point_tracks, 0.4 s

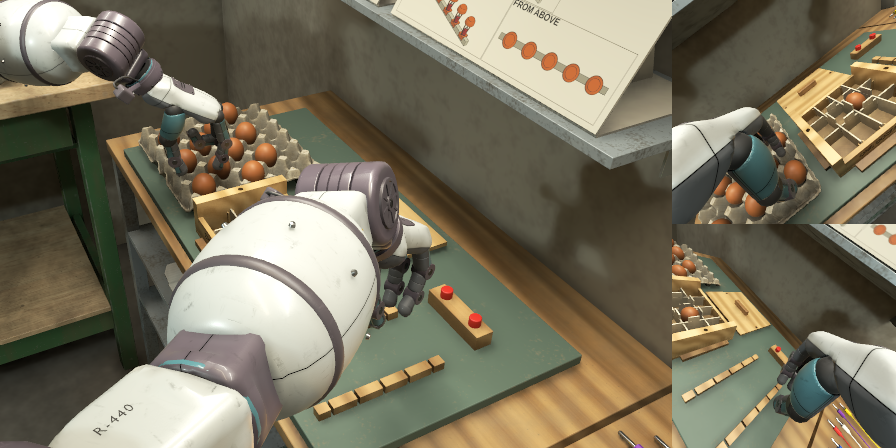R 63 101 937, -2 81 58, 62 -45 64, 19, tips 21 38 153, 30 78 155, 6 77 155. L -240 -107 1321, -2 81 58, -94 19 -30, 26, tips 21 -26 153, 22 -90 155, 9 -55 93. Base. Camera 801, 2 -81 -58
0: (391.5, 226.3, 0.867)
1: (376.5, 312.5, 0.924)
2: (394.7, 296.4, 0.949)
3: (0.021, 0.038, 0.153)
4: (0.030, 0.078, 0.155)
5: (0.006, 0.077, 0.155)
10: (192.3, 99.9, 1.252)
11: (185.6, 164.1, 1.315)
12: (211.3, 159.8, 1.328)
13: (0.021, -0.026, 0.153)
14: (0.022, -0.090, 0.155)
15: (0.009, -0.055, 0.093)
base: (0.000, 0.000, 0.000)

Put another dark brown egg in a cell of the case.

0: (391.6, 226.3, 0.867)
1: (376.4, 312.6, 0.924)
2: (394.7, 296.3, 0.949)
10: (195.0, 111.0, 1.263)
11: (187.4, 174.2, 1.325)
12: (214.4, 169.6, 1.340)
13: (0.021, -0.024, 0.153)
14: (0.021, -0.092, 0.155)
